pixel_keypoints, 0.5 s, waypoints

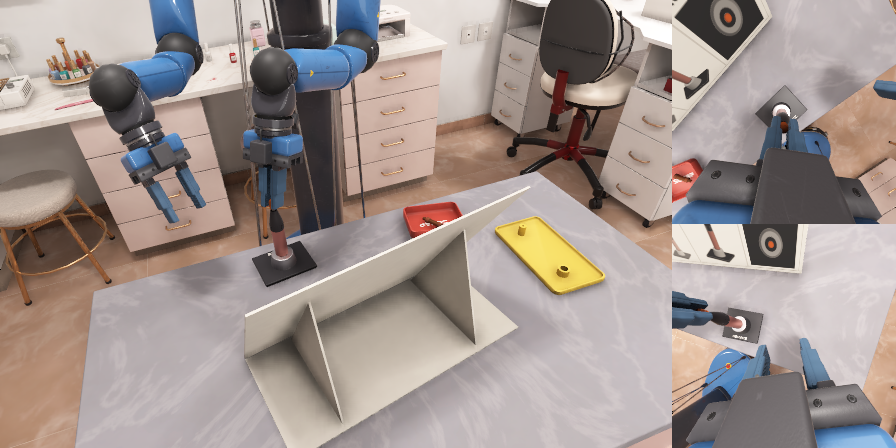R -266 -27 788, 42 87 27, -68 50 -54, 44. L -116 -44 820, -7 92 39, -89 -23 40, 11. Base. Camera 630, -7 -78 -62

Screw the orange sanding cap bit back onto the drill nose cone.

R313383500 L437365501423457508450467494 B500500500
